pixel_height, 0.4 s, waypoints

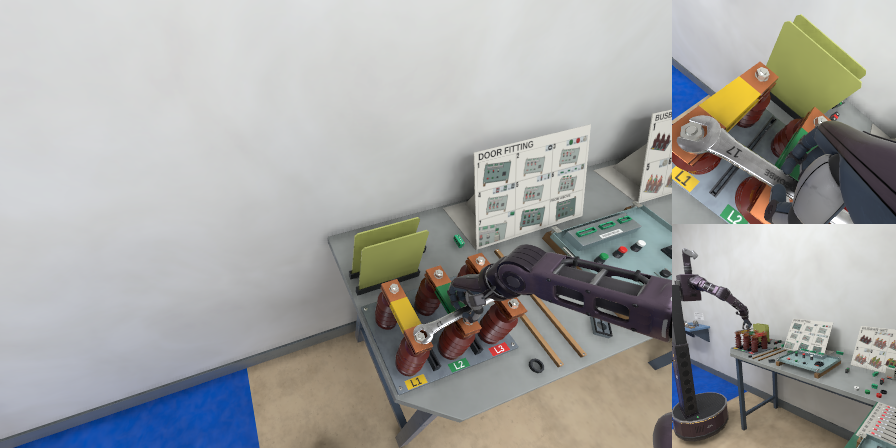R 259 637 308, 2 94 -35, -33 34 88, 5, tips 14 26 91, 15 49 90, 5 38 53, -9 36 48, -18 32 46. Base. Head -9 49. Camera 821, 0 75 66, 100 0 0

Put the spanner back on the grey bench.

R461311185500500500495t501509495i501493497m500500501r500500500l501500500 B500500500
